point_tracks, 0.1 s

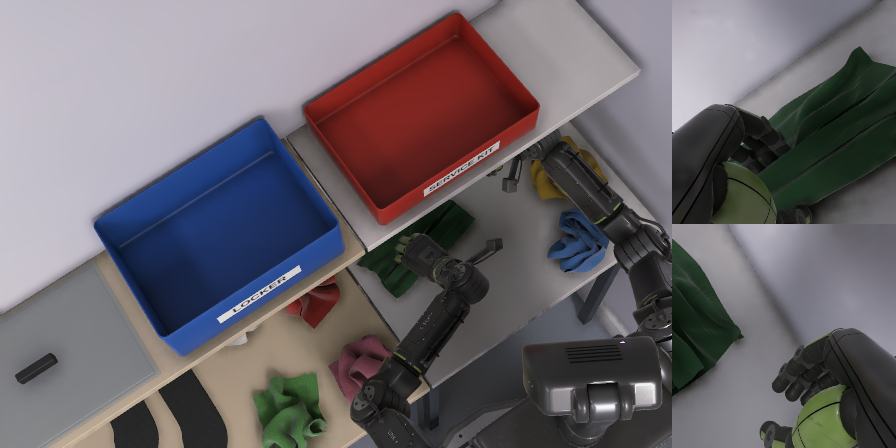R 307 -118 2021, 9 36 93, -90 -36 23, 26, tips 15 26 124, 21 67 125, 4 68 125, -12 69 122, -28 70 109. L 184 73 2018, -4 23 97, 68 72 -14, 44, tips 15 -19 124, 21 -78 125, 4 -78 126, -12 -75 122, -27 -73 109. Base. Camera 1932, -10 -37 -92
0: (482.0, 142.9, 1.909)
1: (489.1, 171.3, 2.016)
2: (468.7, 163.7, 2.026)
3: (0.015, 0.026, 0.124)
4: (0.021, 0.067, 0.125)
5: (0.004, 0.068, 0.125)
6: (-0.012, 0.069, 0.122)
7: (-0.028, 0.070, 0.109)
10: (429.1, 245.6, 1.902)
11: (431.9, 268.1, 2.014)
12: (411.2, 246.4, 2.023)
13: (0.015, -0.019, 0.124)
14: (0.021, -0.078, 0.125)
15: (0.004, -0.078, 0.126)
16: (-0.012, -0.075, 0.122)
17: (-0.027, -0.073, 0.109)
base: (0.000, 0.000, 0.000)

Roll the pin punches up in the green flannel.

0: (481.9, 142.8, 1.910)
1: (489.1, 171.2, 2.016)
2: (468.6, 163.5, 2.027)
10: (430.9, 248.7, 1.905)
11: (429.8, 267.2, 2.019)
12: (414.4, 251.0, 2.025)
13: (0.016, -0.027, 0.123)
14: (0.021, -0.070, 0.124)
15: (0.004, -0.072, 0.125)
16: (-0.012, -0.074, 0.122)
